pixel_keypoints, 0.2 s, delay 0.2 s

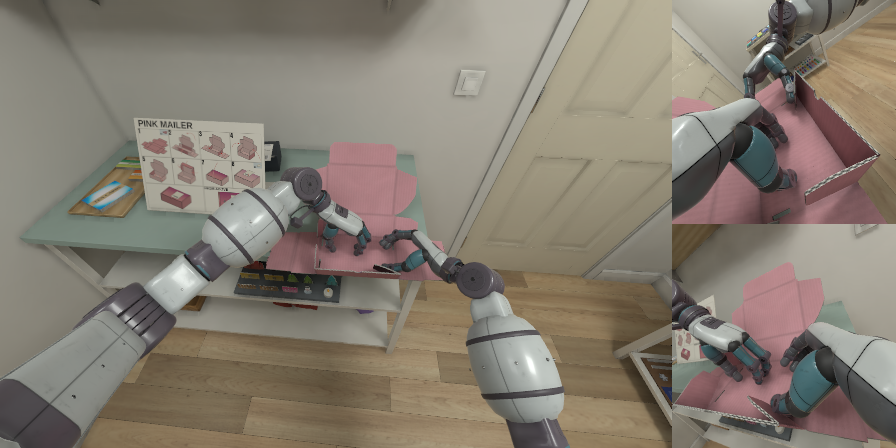R 145 88 804, -81 27 52, 9 -82 57, 54, tips 21 22 153, 30 96 154, 6 96 154. L 26 73 839, 0 68 73, -100 -6 5, 51, tips 21 -23 153, 30 -94 154, 6 -94 154. Base. Head 6 47. Camera 1485, 0 -68 -73

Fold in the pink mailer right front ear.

R590531503549565498549527505t501498500i500500500 L509497508495537507521539507t500502500i500493501m500500500 B500500500
